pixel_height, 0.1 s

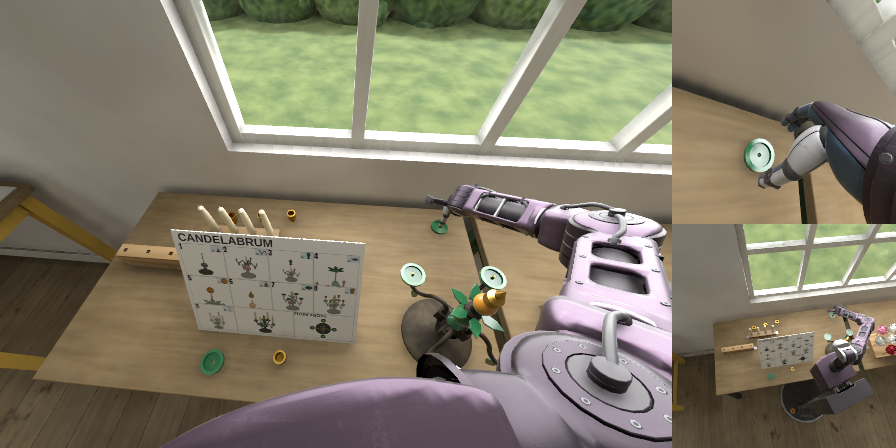R 350 619 464, 0 100 0, 52 0 86, 72, tips 13 -3 105, 20 82 105, 6 81 105, -8 34 56, -18 33 50. Base. Camera 697, 0 82 57, 100 0 0

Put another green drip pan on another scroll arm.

R445216068500507499501t500500500i500500500m500500500r500500499l501500499 B500500500
